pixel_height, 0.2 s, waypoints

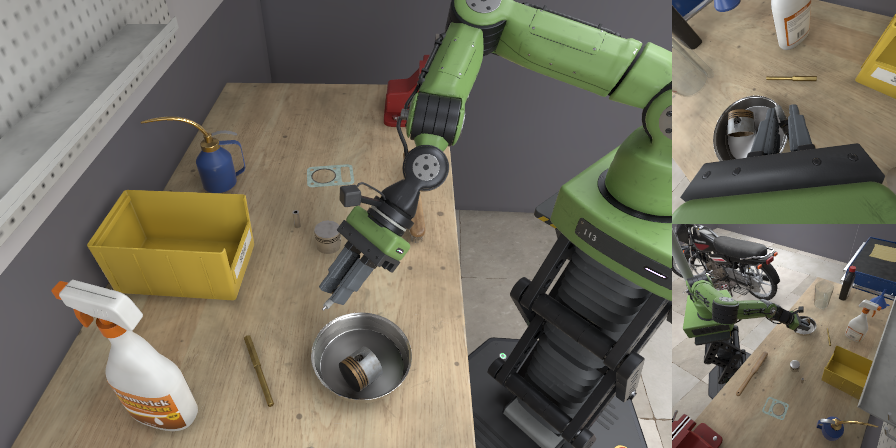R -28 579 484, -61 64 -46, -60 0 80, 18. Camera 687, -3 68 74, 100 5 0

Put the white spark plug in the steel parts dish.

R343309100500500500490
